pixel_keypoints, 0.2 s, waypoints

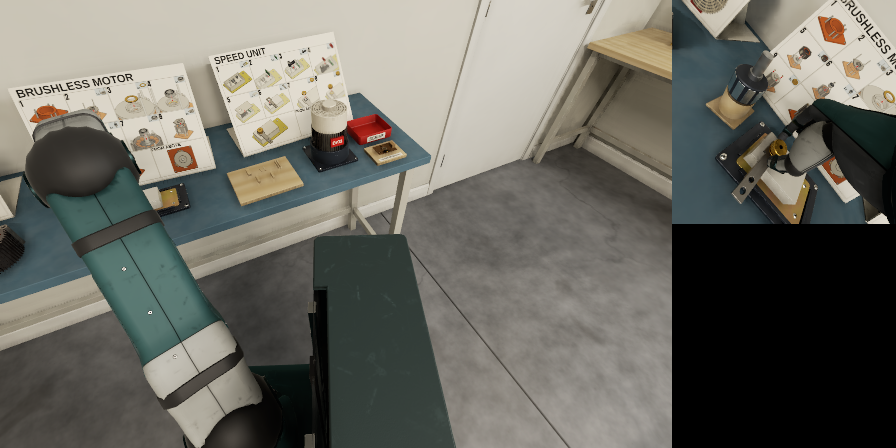R -556 -77 845, -1 66 75, -61 -60 52, 16, tips 14 26 125, 17 68 126, 7 45 69. Base. Head -92 48. Camera 641, 0 -67 -74

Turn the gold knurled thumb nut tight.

R262399500289459503285450498t485507500i514493500m500500500 B500500500 E501500
